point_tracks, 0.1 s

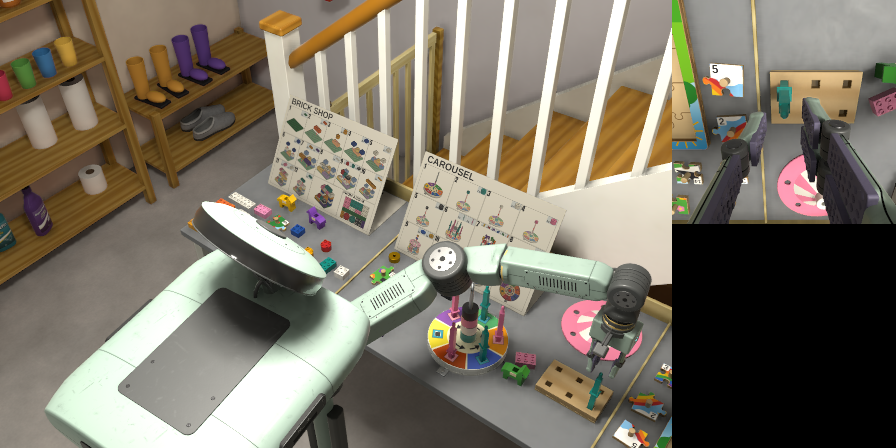R 571 300 1501, 6 74 67, -76 -40 51, 30. Base. Camera 1448, -6 -74 -67
0: (614.8, 328.4, 1.420)
1: (614.5, 370.1, 1.488)
2: (592.1, 358.2, 1.513)
base: (0.000, 0.000, 0.000)

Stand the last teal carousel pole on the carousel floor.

0: (611.9, 334.6, 1.435)
1: (612.0, 375.9, 1.502)
2: (589.8, 364.1, 1.528)
